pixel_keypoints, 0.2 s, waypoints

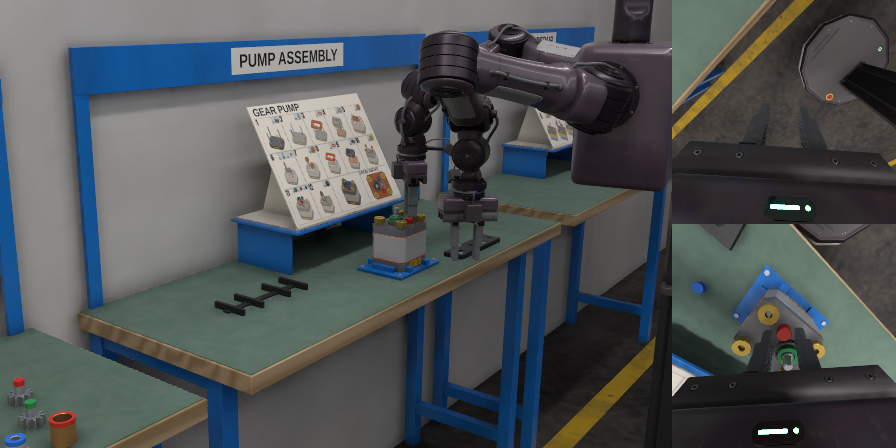R 173 -32 1899, 0 97 26, 13 25 -96, 26. L 263 61 1663, -1 97 26, 99 -2 13, 33. Base. Camera 1444, 1 -97 -26

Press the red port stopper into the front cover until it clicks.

R573403500570475500574482500 L629457500639542500614543500 B500500500
